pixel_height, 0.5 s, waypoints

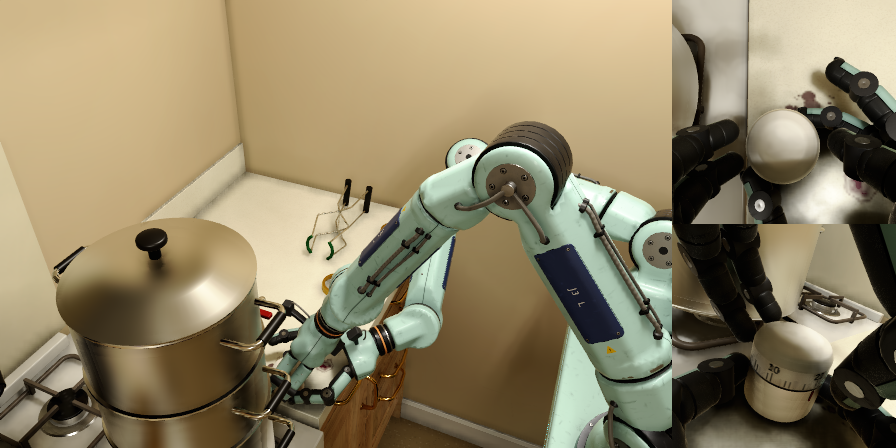R -93 924 771, -92 20 -33, -37 -19 91, 79, tips 0 -40 177, 15 86 178, -15 38 181. L -95 893 769, -44 87 20, 40 -1 92, 72, tips 0 48 176, 15 -47 178, -15 -46 178. Camera 951, 0 58 81, 100 1 0

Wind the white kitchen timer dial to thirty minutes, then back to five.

R291377027500500500485t500508498i500500500m500489498 L289366059499463501501t500500500i500500500
